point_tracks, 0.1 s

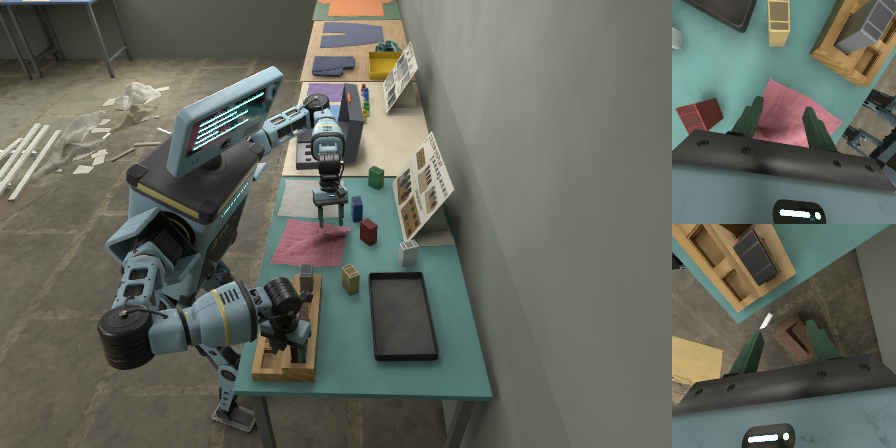R -118 319 1130, 0 76 65, 93 23 -27, 60. L -16 -3 1556, 3 93 38, -97 11 -20, 56. Base. Camera 1975, -2 -77 -64
0: (284.0, 322.3, 1.052)
1: (272.8, 347.1, 1.141)
2: (302.2, 357.2, 1.119)
10: (329.1, 188.5, 1.511)
11: (319.3, 223.3, 1.549)
12: (341.0, 220.9, 1.564)
base: (0.000, 0.000, 0.000)

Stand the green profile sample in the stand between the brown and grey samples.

0: (284.0, 322.4, 1.052)
1: (272.9, 347.2, 1.141)
2: (302.3, 357.3, 1.119)
10: (335.2, 181.8, 1.548)
11: (325.7, 216.0, 1.587)
12: (346.7, 212.9, 1.607)
